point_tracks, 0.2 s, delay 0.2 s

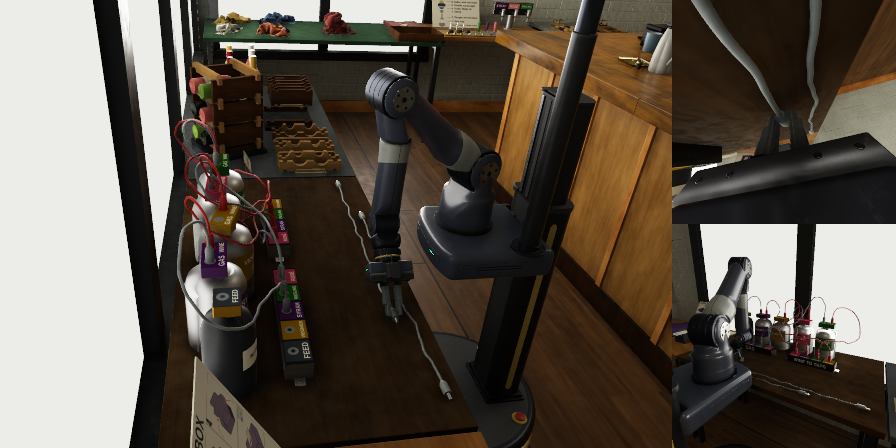R 142 214 1389, 9 97 -22, 98 -5 19, 16. Base. Camera 891, 6 -87 -49
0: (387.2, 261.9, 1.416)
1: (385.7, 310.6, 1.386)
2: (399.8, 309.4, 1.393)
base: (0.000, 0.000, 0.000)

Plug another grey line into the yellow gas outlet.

0: (380.7, 248.5, 1.367)
1: (383.7, 298.5, 1.362)
2: (391.3, 297.1, 1.368)
